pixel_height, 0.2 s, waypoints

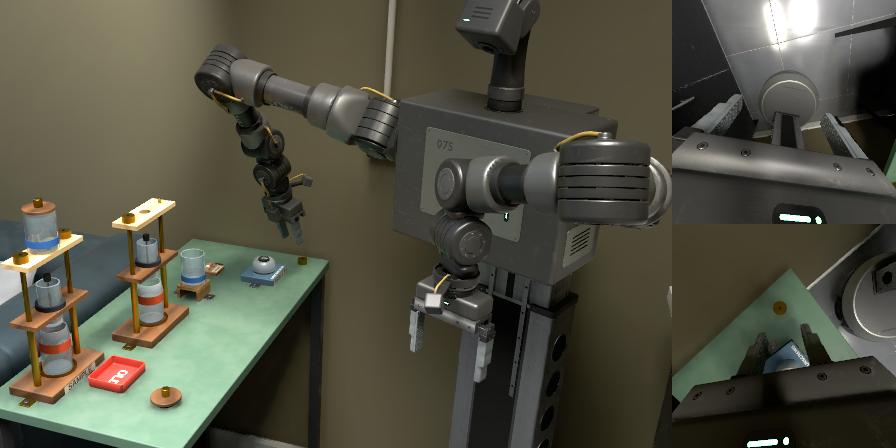R -91 759 1807, 23 94 23, 71 0 -70, 46. L 196 619 1002, 0 100 0, -74 0 68, 110. Base. Camera 853, 1 37 93, 100 -3 0

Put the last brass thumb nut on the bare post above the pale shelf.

R295242065501503499500 L446357234 B500500500
